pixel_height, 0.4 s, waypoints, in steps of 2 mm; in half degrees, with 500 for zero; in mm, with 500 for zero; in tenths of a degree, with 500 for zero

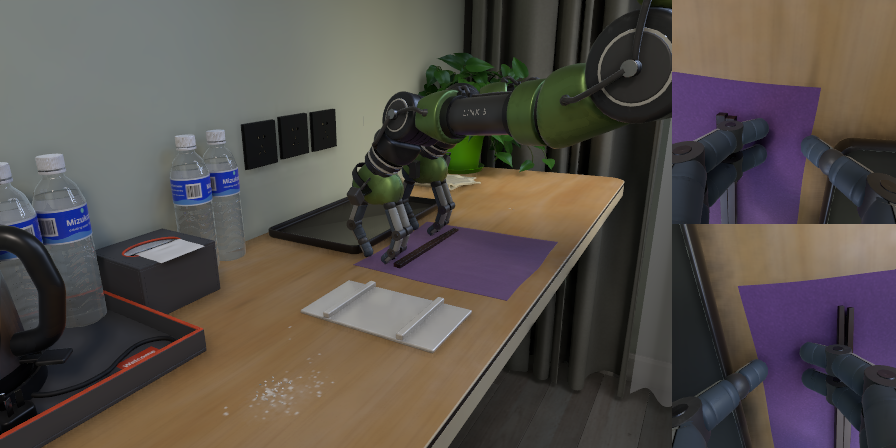R 161 310 968, 1 100 0, 80 -1 -61, 25, tips 0 -21 145, 12 21 146, -12 21 146. L 61 310 831, 1 100 0, -80 1 60, 25, tips 0 22 145, 12 -20 146, -12 -20 147. Base. Camera 1077, -1 30 95, 100 4 0

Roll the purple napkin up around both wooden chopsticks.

R424225381500500500490t500505500i500494500m500494500 L378251382500500499489t500494500i500506500m500506500 B500500500
